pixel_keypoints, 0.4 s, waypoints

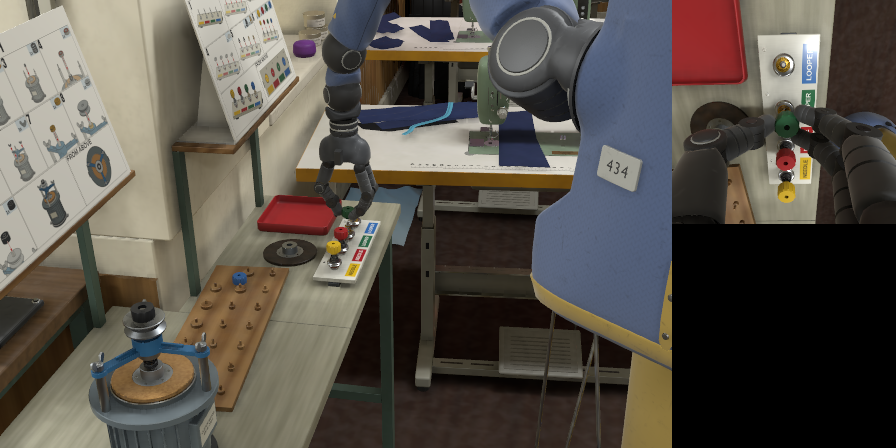R 23 -34 1979, 4 89 45, 95 11 -30, 17, tips 0 -20 176, 15 20 178, -15 19 178. Base. Camera 936, -4 -90 -44

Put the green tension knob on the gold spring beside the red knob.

R507403501504478500514479502t500523490i500481493m500481493 B500500500
